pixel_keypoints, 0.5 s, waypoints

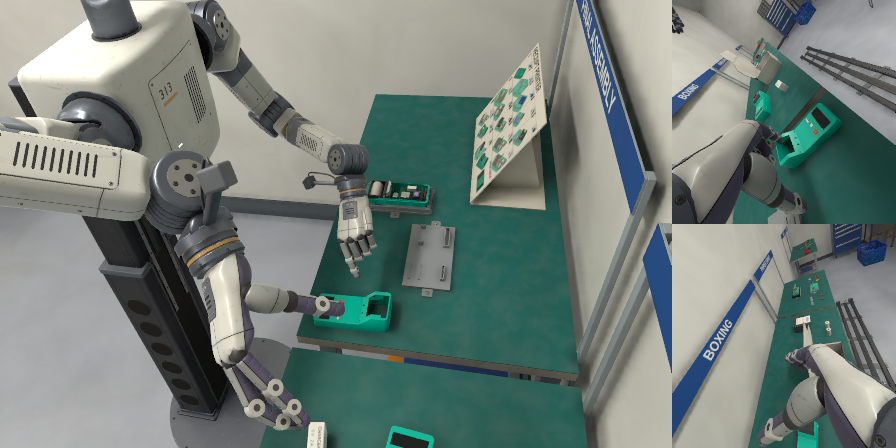R -20 137 533, 86 46 22, -30 81 -50, 96, tips 15 -12 123, 21 106 124, 4 106 125, -13 107 122, -28 104 102. L 56 77 1190, 34 80 49, 23 -58 78, 62, tips 15 6 124, 15 -99 125, 6 -43 74, -10 -40 66, -21 -39 59. Camera 961, -9 -73 -68

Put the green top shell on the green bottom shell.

R371627500497624500460788500 L498547456523585462517625469t500500500i500500500m500500500r500500500l500500500
